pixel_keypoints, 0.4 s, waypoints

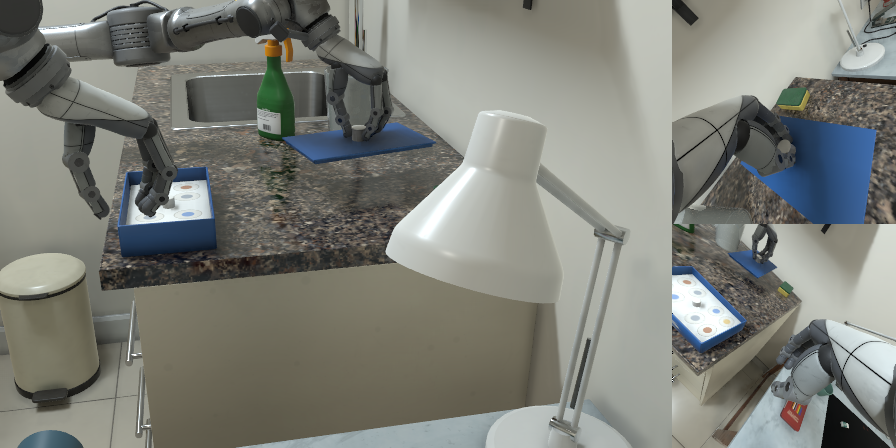R -232 -25 800, 0 91 41, 90 -18 40, 29, tips 15 28 134, 25 73 136, 7 73 135, -11 73 131. L 35 -152 1184, 1 91 40, -96 -11 26, 15, tips 16 -35 134, 25 -66 135, 6 -66 135, -11 -61 131. Base. Camera 432, 0 -92 -40

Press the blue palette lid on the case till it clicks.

R273301500261470499311458501t500500500i500500500m500501499 L467251463463367459475367469t500489497i499507497m500504498 B500500500
